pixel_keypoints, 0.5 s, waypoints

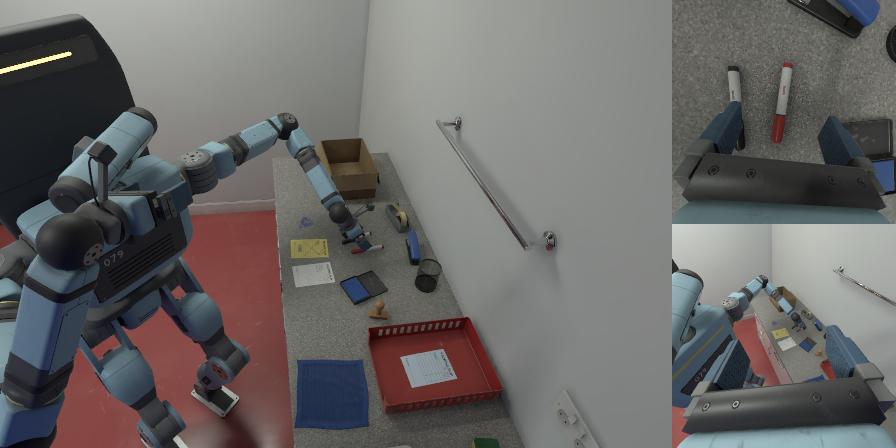R -299 -50 699, 31 -42 85, 94 2 -33, 94. L 101 53 1614, 51 53 68, 28 64 -71, 94. Camera 1179, 4 -75 -66

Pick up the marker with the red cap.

R267500500 L510502512528537519521516503
